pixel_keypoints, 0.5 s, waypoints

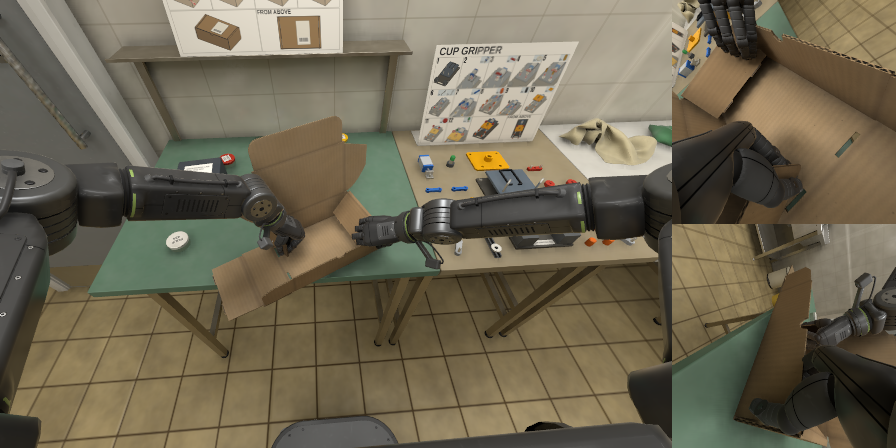R 84 37 671, -9 11 99, -99 9 -10, 28, tips 32 22 103, 15 63 105, 4 62 105, -11 55 102, -23 57 92. L -124 65 685, -33 66 68, -85 10 -51, 0, tips 15 -29 105, 17 -41 105, 4 -41 104, -10 -41 102, -23 -39 92. Base. Camera 1435, 0 -64 -77

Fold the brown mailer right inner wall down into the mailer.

R545536480542534482528535487t482506500i502494500m500497500r500500500l500500500 L460491510444542504452540504t499483494i500508497m500500500r500500500l500500500 B500500500
